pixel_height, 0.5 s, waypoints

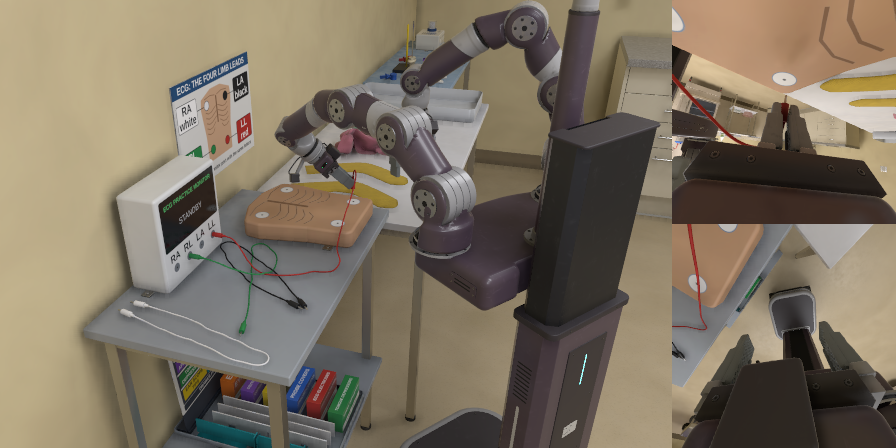R 186 607 1447, 0 100 0, 84 0 54, 94. L 28 695 1553, 69 71 14, -19 0 98, 11. Base. Camera 805, -1 47 88, 100 1 0

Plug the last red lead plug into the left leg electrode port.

R411166198 L348185097500499500489 B500500500
